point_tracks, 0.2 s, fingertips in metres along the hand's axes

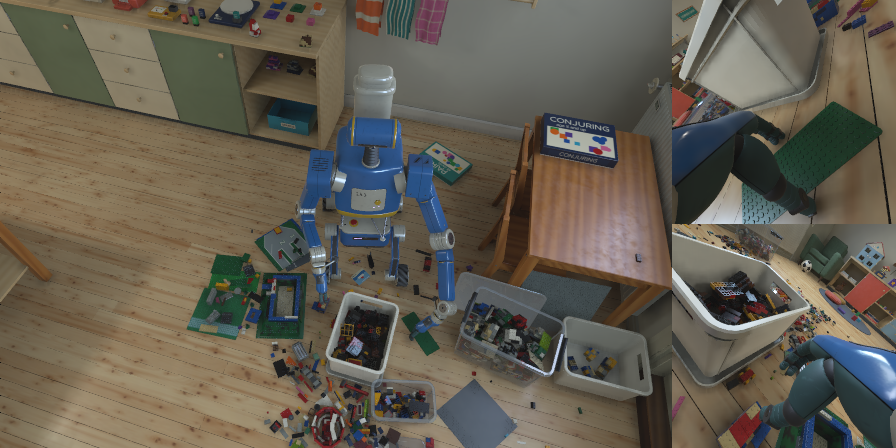R -52 339 2183, 11 59 80, -3 80 -59, 60, tips 15 9 124, 21 84 125, 4 84 125. L 419 538 2248, -1 60 80, 88 -38 29, 94, tips 15 8 124, 21 -101 126, 4 -101 125. Base. Camera 2138, 1 -60 -80
0: (320.8, 281.1, 2.088)
1: (324.6, 285.9, 2.207)
2: (323.9, 300.8, 2.160)
3 thumb: (0.015, 0.009, 0.124)
4 index: (0.021, 0.084, 0.125)
5 middle: (0.004, 0.084, 0.125)
10: (423.3, 321.1, 2.152)
11: (428.7, 326.2, 2.264)
12: (409.8, 336.5, 2.231)
13 thumb: (0.015, 0.008, 0.124)
14 index: (0.021, -0.101, 0.126)
15 middle: (0.004, -0.101, 0.125)
base: (0.000, 0.000, 0.000)

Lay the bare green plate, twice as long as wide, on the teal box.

0: (320.9, 281.1, 2.088)
1: (324.6, 286.0, 2.208)
2: (323.9, 300.9, 2.160)
3 thumb: (0.016, 0.009, 0.124)
5 middle: (0.004, 0.085, 0.125)
10: (423.2, 321.3, 2.153)
11: (428.7, 326.3, 2.266)
12: (409.8, 336.7, 2.233)
14 index: (0.021, -0.102, 0.126)
